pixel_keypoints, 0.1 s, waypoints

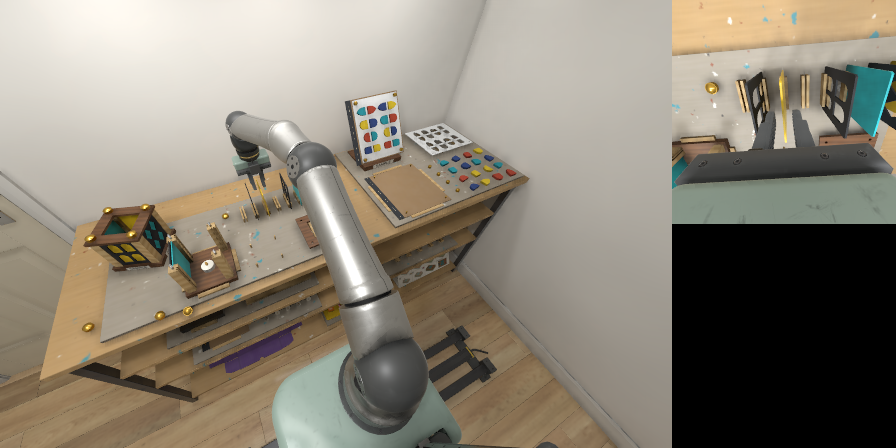R -276 -141 891, 1 65 76, 90 -34 28, 22. Base. Camera 726, 0 -65 -76

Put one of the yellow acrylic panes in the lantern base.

R414401510418446509429441509 B500500500
